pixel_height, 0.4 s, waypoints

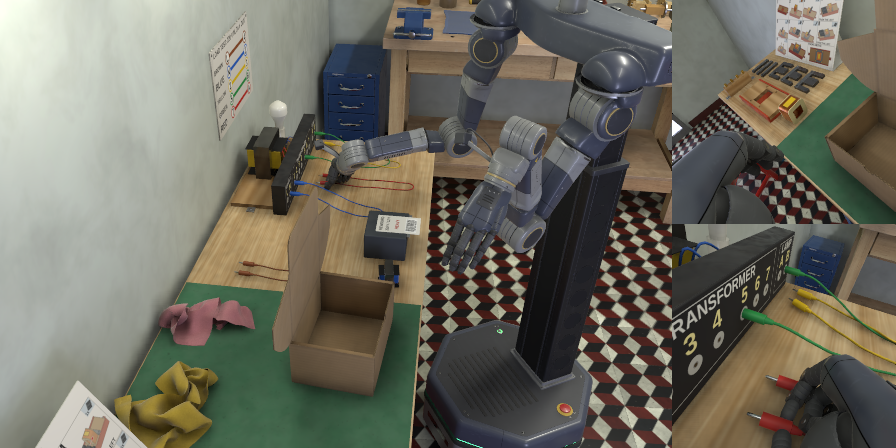R -40 1093 1771, -42 90 6, 15 0 99, 1, tips 18 34 106, 19 57 107, 7 43 72, -10 40 63, -21 39 58. L 234 783 1043, -19 98 11, 50 0 86, 96, tips 15 12 123, 21 -106 124, 4 -106 125, -13 -107 122, -28 -104 102. Base. Camera 1089, -1 57 82, 100 1 0

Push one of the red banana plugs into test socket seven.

R326181009500500500499t500506498i500494498m500500495r500500495l501501497 L459245305500500500500 B500500500
